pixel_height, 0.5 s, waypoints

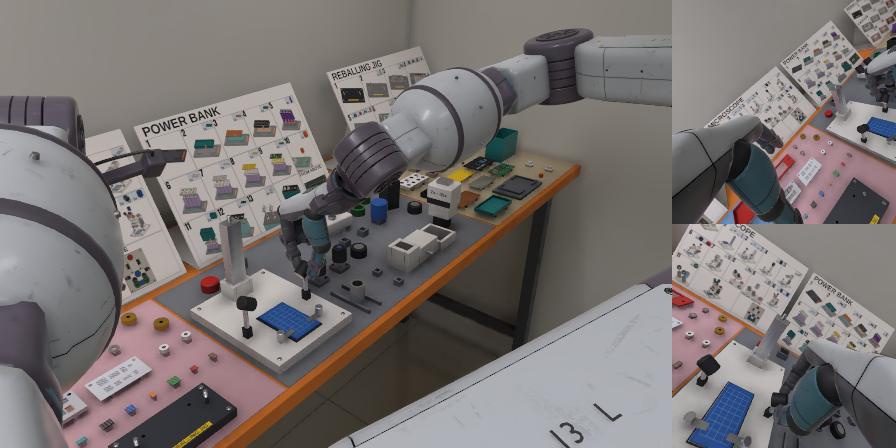R -61 520 837, -4 100 2, -70 -4 72, 6, tips 22 39 153, 24 75 155, 9 56 78. L -297 384 565, 0 100 0, 48 0 -88, 119, tips 22 14 152, 30 -130 154, 6 -130 154. Base. Camera 608, -1 47 88, 100 2 0

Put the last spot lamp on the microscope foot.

R304263087500500500503t500498500i500502500m500500500 L090289224 B500500500
